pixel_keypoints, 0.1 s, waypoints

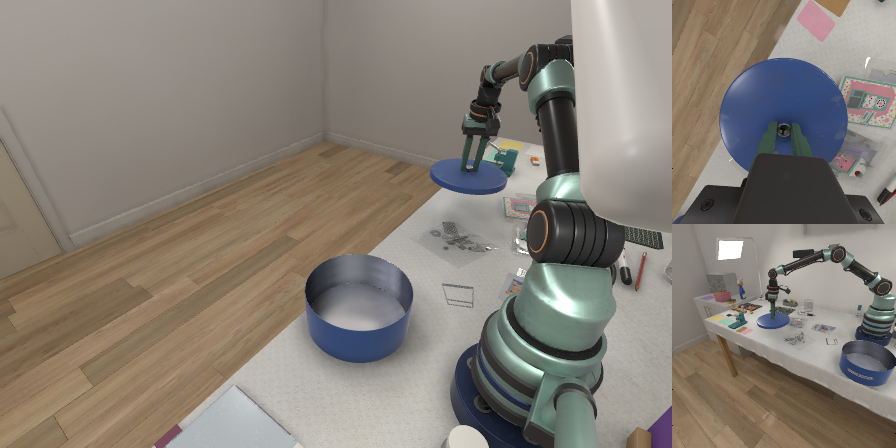R 360 -155 927, 2 76 64, 98 10 -14, 20. Camera 526, 0 -83 -55

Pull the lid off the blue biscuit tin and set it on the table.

R643373557629430552636431555
